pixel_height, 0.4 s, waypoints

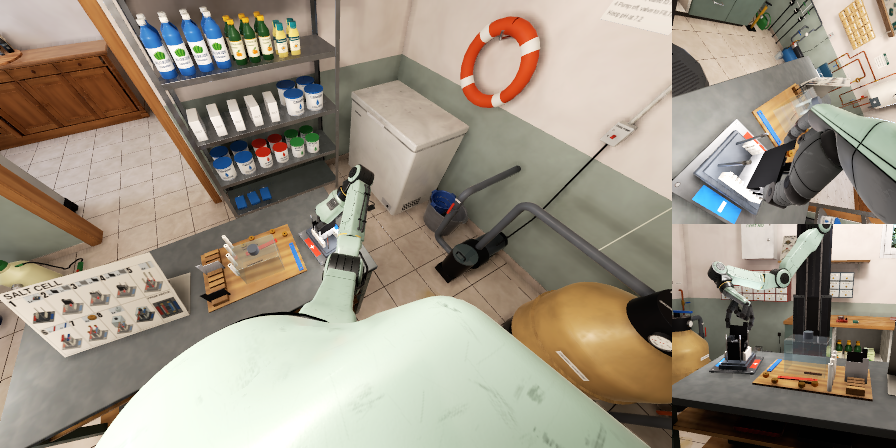R -34 762 549, -13 95 29, -81 6 -58, 51, tips 20 8 149, 20 103 150, 8 54 79, -13 51 70. Base. Camera 940, 0 82 58, 100 0 0

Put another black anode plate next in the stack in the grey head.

R327222171486500498485t500507500i501494500m500500500r500500500 B500500500
